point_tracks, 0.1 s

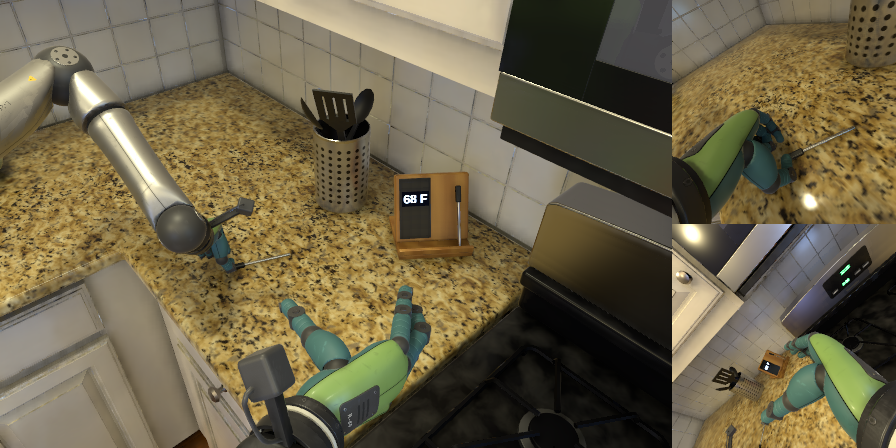R 13 79 503, -17 -47 87, 99 -5 16, 96, tips 15 -12 123, 21 106 124, 4 106 125, -13 107 122, -28 104 102. L -206 70 1000, 27 68 69, 33 60 -73, 11, tips 18 -29 107, 17 -65 108, 6 -44 74, -10 -41 66, -22 -39 60. Camera 706, 0 -77 -64
0: (376.8, 397.3, 0.400)
1: (288.8, 308.2, 0.494)
2: (405.0, 299.3, 0.513)
3: (0.015, -0.012, 0.123)
4: (0.021, 0.106, 0.124)
5: (0.004, 0.106, 0.125)
6: (-0.013, 0.107, 0.122)
7: (-0.028, 0.104, 0.102)
10: (201.7, 216.9, 0.917)
11: (230.6, 264.4, 0.988)
12: (227.8, 254.0, 1.011)
13: (0.018, -0.029, 0.107)
14: (0.017, -0.065, 0.108)
15: (0.006, -0.044, 0.074)
16: (-0.010, -0.041, 0.066)
17: (-0.022, -0.039, 0.060)

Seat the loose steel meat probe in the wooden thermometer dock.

0: (377.3, 397.7, 0.399)
1: (289.1, 308.5, 0.494)
2: (405.3, 299.6, 0.513)
10: (203.9, 224.3, 0.930)
11: (232.4, 270.6, 1.001)
12: (229.6, 260.3, 1.023)
15: (0.006, -0.044, 0.073)
17: (-0.021, -0.039, 0.060)
